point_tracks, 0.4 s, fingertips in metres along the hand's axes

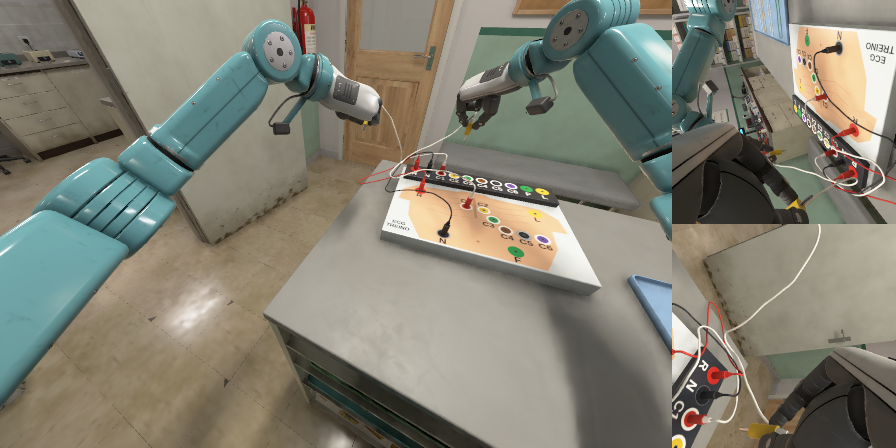R 312 -234 517, 33 33 88, -75 -47 46, 1, tips 16 35 124, 17 57 126, 7 45 63. L 62 -218 471, 29 -13 95, -94 -24 26, 0, tips 16 -36 124, 16 -58 126, 7 -45 62. Base. Head 0 43. Camera 390, 0 -73 -68
0: (483.3, 73.7, 0.411)
1: (474.5, 122.8, 0.513)
2: (465.3, 120.4, 0.522)
3 thumb: (0.016, 0.035, 0.124)
4 index: (0.017, 0.057, 0.126)
5 middle: (0.007, 0.045, 0.063)
10: (351.8, 96.1, 0.358)
11: (359.8, 118.9, 0.474)
12: (369.2, 120.1, 0.469)
13 thumb: (0.016, -0.036, 0.124)
14 index: (0.016, -0.058, 0.126)
15 middle: (0.007, -0.045, 0.062)
base: (0.000, 0.000, 0.000)
head: (0.001, 0.751)

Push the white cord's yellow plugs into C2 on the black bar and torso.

0: (481.6, 89.2, 0.438)
1: (473.7, 132.9, 0.539)
2: (465.2, 130.5, 0.548)
3 thumb: (0.018, 0.049, 0.120)
4 index: (0.019, 0.041, 0.120)
5 middle: (0.007, 0.045, 0.062)
10: (364.4, 108.2, 0.371)
11: (369.3, 127.5, 0.488)
12: (378.3, 128.7, 0.483)
13 thumb: (0.017, -0.046, 0.121)
14 index: (0.018, -0.048, 0.122)
head: (0.003, 0.749)
